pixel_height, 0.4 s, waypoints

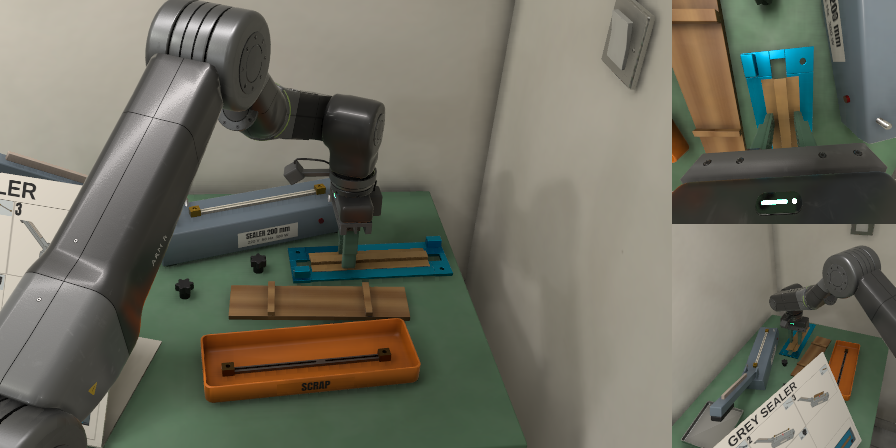R 58 759 1045, 0 100 0, -14 0 99, 28. Base. Camera 780, 3 56 83, 100 -5 0

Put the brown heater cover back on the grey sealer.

R346252021500500500472 B500500500
